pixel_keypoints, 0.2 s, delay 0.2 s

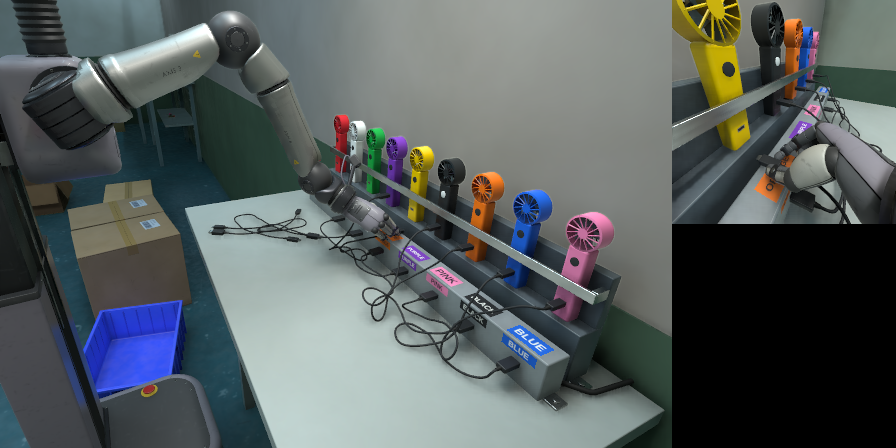R 122 14 881, 62 46 63, 50 38 -78, 2, tips 14 29 104, 14 50 105, 6 37 56, -8 34 50. Base. Camera 1269, 1 -90 -43

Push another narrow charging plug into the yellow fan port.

R523463497553503495558507501t499509497i501491497m500501497r500501498 B500500500
